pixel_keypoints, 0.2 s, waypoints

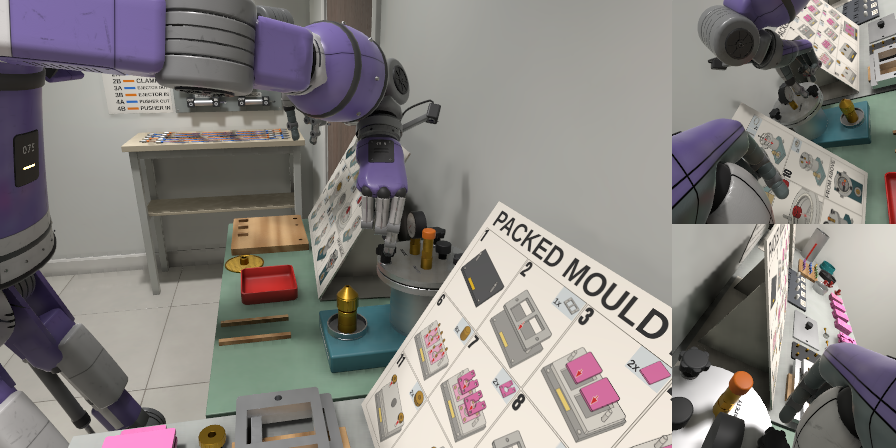R 73 21 631, 0 93 37, -6 37 -93, 21, tips 15 22 125, 15 71 125, 6 43 74, -10 40 66. L -60 -169 858, 1 93 37, -71 -25 66, 21, tips 15 -22 124, 15 -71 125, 6 -44 75, -10 -40 66. Base. Camera 423, 0 -93 -37

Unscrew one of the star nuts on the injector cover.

R553408507550522510551542504t500499500i500500500m500500501r500499499 L466268500460365502476369498t500501500i499500500m500500500r501500500 B500500500
